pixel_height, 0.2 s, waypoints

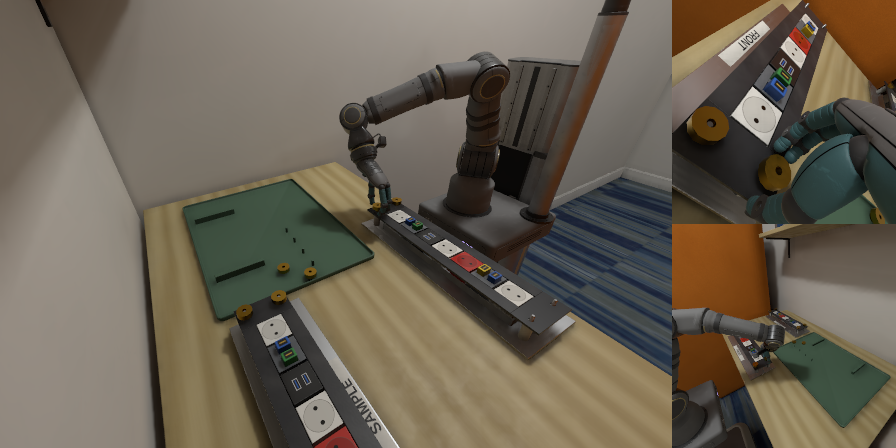R 91 390 668, 0 100 0, 40 0 -92, 42, tips 13 12 104, 18 66 105, 3 67 106. Base. Camera 453, -2 55 83, 100 3 0

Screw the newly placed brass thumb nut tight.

R380205068500500500501t500500500i500500500m500500500
